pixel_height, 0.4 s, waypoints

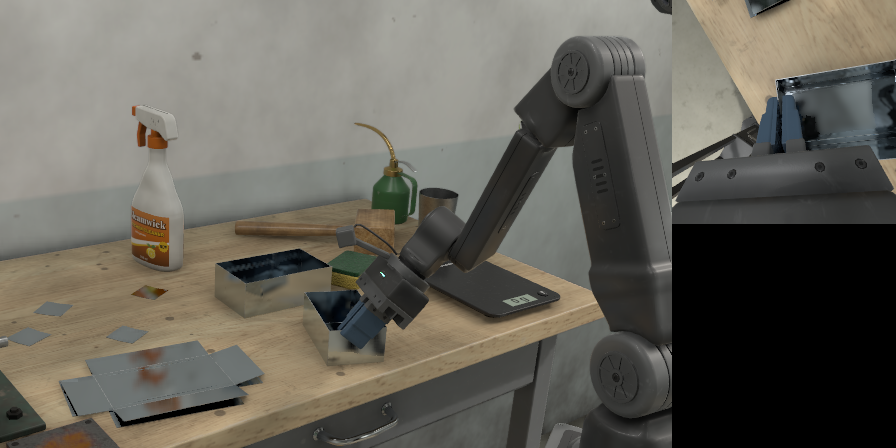R 60 516 1088, -61 77 -18, -28 0 96, 3. Camera 564, 2 31 95, 100 -7 0

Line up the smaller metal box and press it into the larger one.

R352295100500521503498
